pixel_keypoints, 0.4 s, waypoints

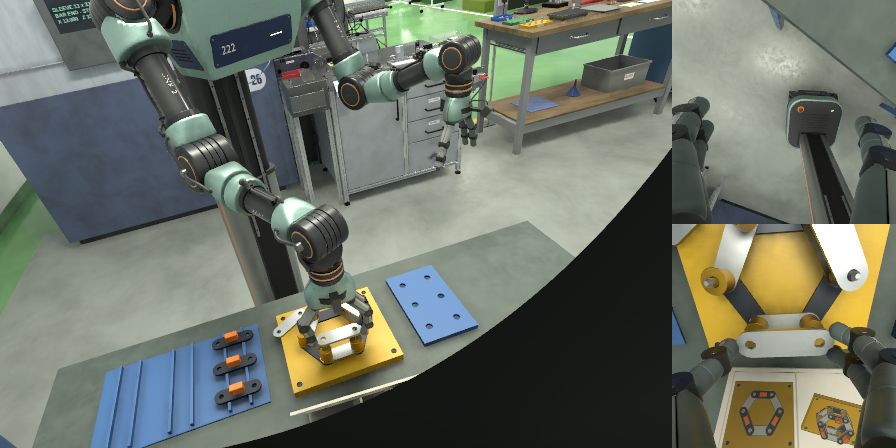R 4 203 742, 13 81 58, 95 -28 17, 81, tips 0 -50 146, 12 48 147, -12 47 147. L 302 -183 997, 13 80 58, -67 51 -55, 126, tips 0 75 145, 12 -74 147, -12 -74 147. Base. Camera 680, -14 -80 -58

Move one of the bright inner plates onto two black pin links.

R493600512481678513523657509t500512500i500491500m500492500 L620322500603409500631374500 B500500500
